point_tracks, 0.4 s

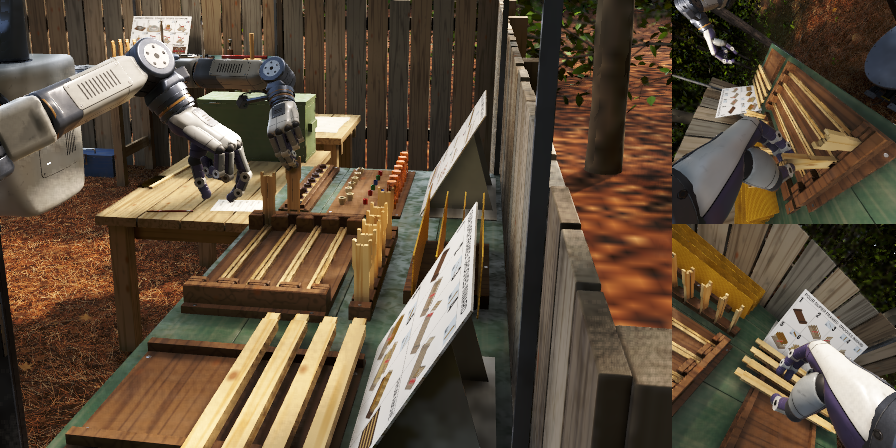R -185 -52 1305, 0 95 30, 98 5 -17, 28, tips 15 25 124, 24 68 126, 6 68 125, -10 40 66, -21 39 59. L -102 -142 1896, 37 91 19, 21 -28 94, 4, tips 15 -35 124, 24 -54 125, 7 -54 126, -9 -40 61, -20 -38 54. Base. Camera 603, 0 -95 -30
0: (215.1, 115.7, 1.268)
1: (204.2, 189.9, 1.309)
2: (233.0, 191.3, 1.300)
3: (0.015, 0.025, 0.124)
4: (0.024, 0.068, 0.126)
5: (0.006, 0.068, 0.125)
6: (-0.010, 0.040, 0.066)
7: (-0.021, 0.039, 0.059)
10: (270.7, 113.0, 1.873)
11: (292.2, 160.4, 1.907)
12: (289.5, 162.6, 1.884)
13: (0.015, -0.035, 0.124)
14: (0.024, -0.054, 0.125)
15: (0.007, -0.054, 0.126)
16: (-0.009, -0.040, 0.061)
17: (-0.020, -0.038, 0.054)
base: (0.000, 0.000, 0.000)

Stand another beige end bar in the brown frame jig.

0: (215.1, 115.6, 1.269)
1: (204.1, 189.8, 1.309)
2: (232.9, 191.3, 1.301)
5: (0.006, 0.069, 0.125)
10: (271.1, 124.9, 1.882)
11: (292.3, 172.1, 1.913)
12: (290.0, 174.0, 1.895)
13: (0.017, -0.056, 0.116)
14: (0.021, -0.044, 0.121)
15: (0.006, -0.043, 0.120)
16: (-0.010, -0.040, 0.061)
17: (-0.020, -0.039, 0.055)
